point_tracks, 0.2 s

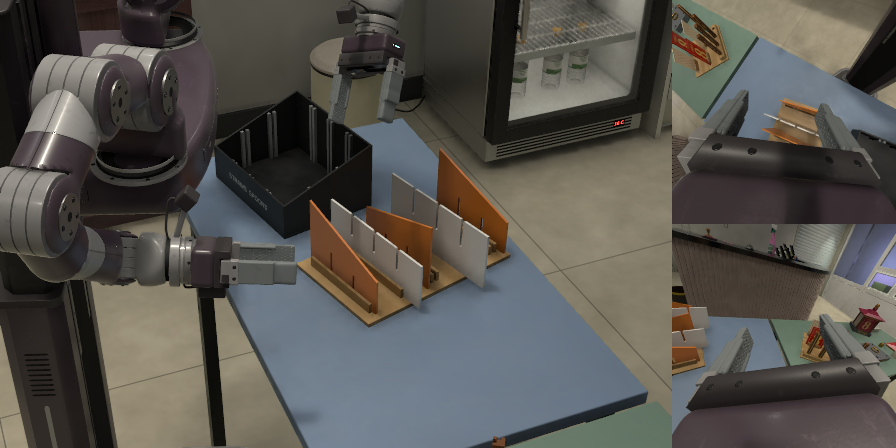R -65 53 1476, 100 4 7, 6 19 -98, 94. L 39 -170 1739, -18 98 -11, -71 -5 70, 94. Base. Camera 1187, 0 -82 -58
0: (193.9, 259.8, 1.467)
1: (284.8, 253.7, 1.531)
2: (286.3, 272.8, 1.420)
10: (373.6, 39.3, 1.753)
11: (333.8, 114.0, 1.779)
12: (387.2, 112.7, 1.700)
base: (0.000, 0.000, 0.000)

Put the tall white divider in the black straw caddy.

0: (193.0, 259.3, 1.468)
1: (284.0, 253.2, 1.532)
2: (285.3, 272.1, 1.420)
10: (372.5, 38.8, 1.754)
11: (333.0, 113.6, 1.780)
12: (386.3, 112.0, 1.700)
base: (0.026, -0.025, -0.041)
